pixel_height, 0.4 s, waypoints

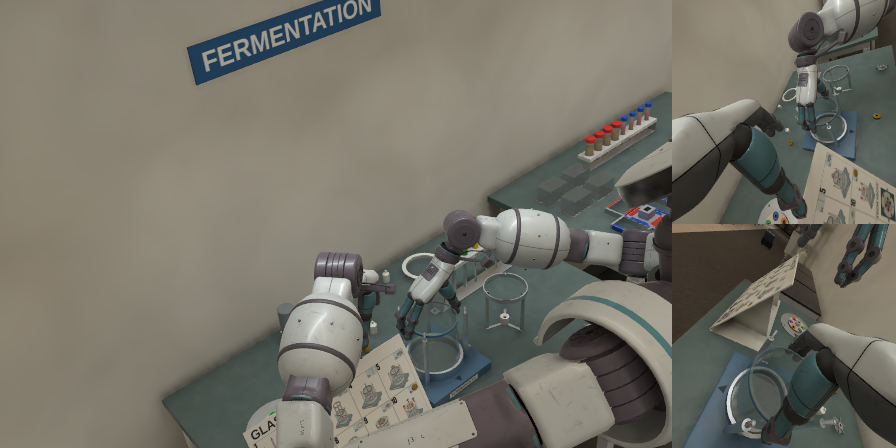R 96 1209 1334, 0 100 1, -89 1 -46, 119, tips 21 -16 149, 30 132 152, 6 127 155. L -54 1050 1183, -1 100 0, -18 0 -98, 119, tips 21 14 152, 30 -130 154, 6 -130 154. Base. Camera 1378, -7 55 83, 99 12 0

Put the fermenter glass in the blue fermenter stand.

R430320169500500500500t500499500i500501500m500501500 L367318328 B500500500
